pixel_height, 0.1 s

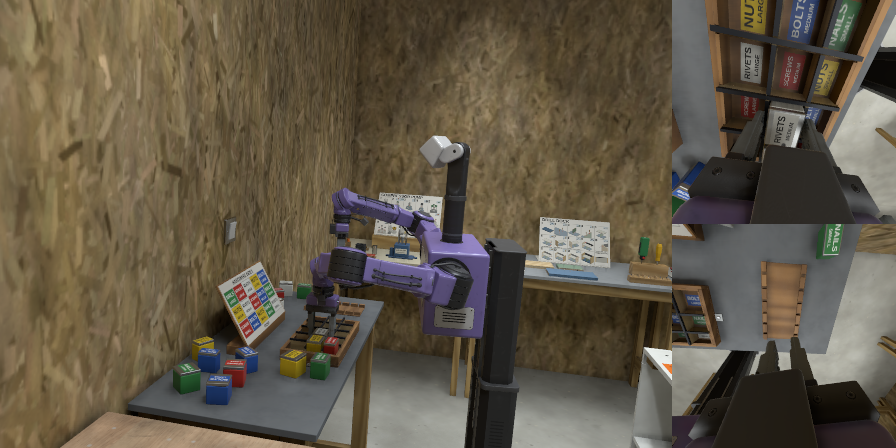R 40 461 2141, 0 100 0, -2 0 100, 20. L -14 621 1699, 0 100 0, 97 0 -23, 55. Base. Camera 682, 1 16 99, 100 -5 0

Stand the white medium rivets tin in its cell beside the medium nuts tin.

R339253221 L320331063500500500505 B500500500
